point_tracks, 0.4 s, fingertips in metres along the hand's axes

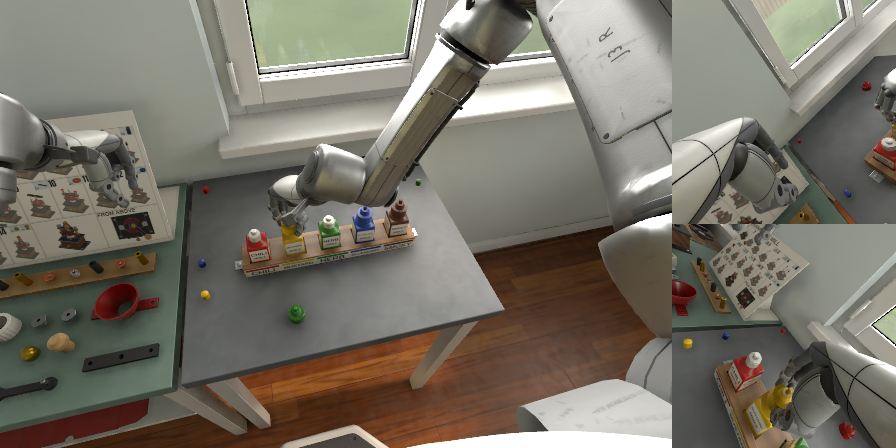R -96 1 696, -2 64 77, -69 -57 45, 26, tips 15 29 134, 26 72 135, 7 71 135, -12 47 60. L -358 -56 566, 0 63 78, 2 78 -63, 13, tips 15 -30 134, 16 -71 135, 7 -47 80, -11 -44 71. Base. Head -13 51. Camera 656, 0 -63 -78
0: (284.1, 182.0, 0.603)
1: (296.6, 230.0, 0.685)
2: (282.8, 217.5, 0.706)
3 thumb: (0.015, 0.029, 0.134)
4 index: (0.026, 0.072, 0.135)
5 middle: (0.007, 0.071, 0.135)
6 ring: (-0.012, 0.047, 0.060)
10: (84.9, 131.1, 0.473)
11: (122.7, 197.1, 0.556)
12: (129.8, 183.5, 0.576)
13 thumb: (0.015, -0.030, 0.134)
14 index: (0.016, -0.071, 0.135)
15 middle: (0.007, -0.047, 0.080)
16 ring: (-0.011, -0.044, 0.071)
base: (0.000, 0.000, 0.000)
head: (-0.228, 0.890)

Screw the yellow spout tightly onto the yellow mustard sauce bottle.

0: (284.8, 184.3, 0.604)
1: (289.3, 230.9, 0.688)
2: (293.4, 219.3, 0.707)
3 thumb: (0.016, 0.050, 0.128)
4 index: (0.024, 0.062, 0.132)
5 middle: (0.007, 0.061, 0.131)
6 ring: (-0.011, 0.046, 0.060)
10: (85.8, 130.4, 0.472)
11: (123.4, 196.6, 0.556)
12: (130.6, 183.0, 0.576)
14 index: (0.017, -0.070, 0.136)
16 ring: (-0.011, -0.044, 0.070)
